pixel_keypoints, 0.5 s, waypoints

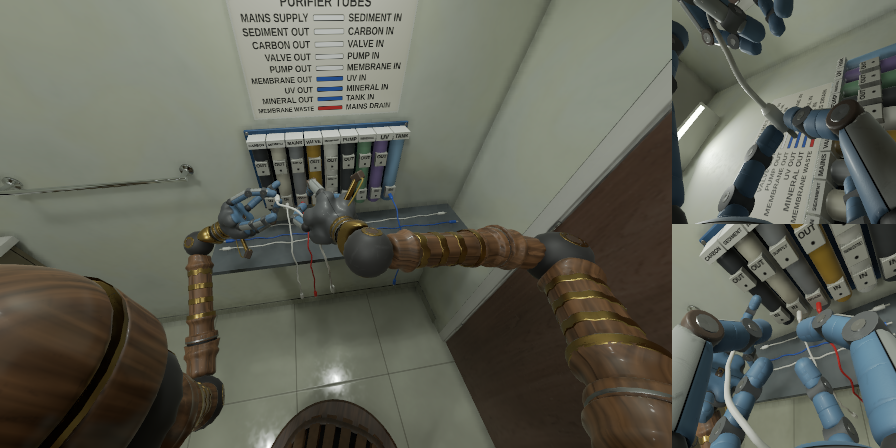R -59 -57 608, -40 -37 84, 26 84 49, 40, tips 0 -30 179, 30 0 179, 0 30 179, -30 0 179. L -183 -74 665, 86 -49 -12, 47 71 53, 8, tips 0 13 177, 115 0 177, 1 -14 178, -119 0 176. Base. Head 15 44. Camera 1587, 0 -72 -70

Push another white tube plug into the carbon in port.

R457500516440459504447492510t500499500i500500500m500500500r500500499 L397513589424482558418478563t500484490i500500500m499525483r500500500 B500500500 E499500
